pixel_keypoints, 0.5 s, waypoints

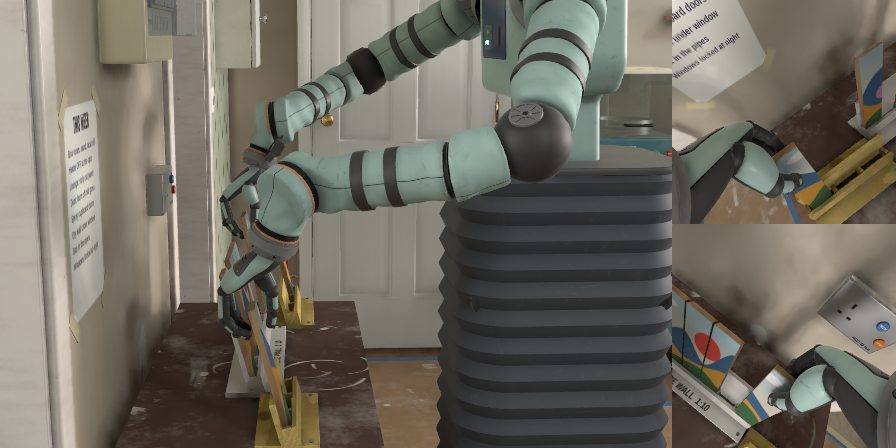R -159 13 1746, 25 97 0, -97 25 1, 6, tips 12 29 105, 18 49 105, 4 48 105. L -102 131 1280, 24 87 43, 96 -26 -1, 20, tips 13 -23 104, 18 -56 105, 3 -55 106. Base. Camera 531, 0 -98 -19

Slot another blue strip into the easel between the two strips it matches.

R392413500416507500404512500t499503499i500498499m500498499 L396537501435649501409659501t500497500i500502500m501503499 B500500500
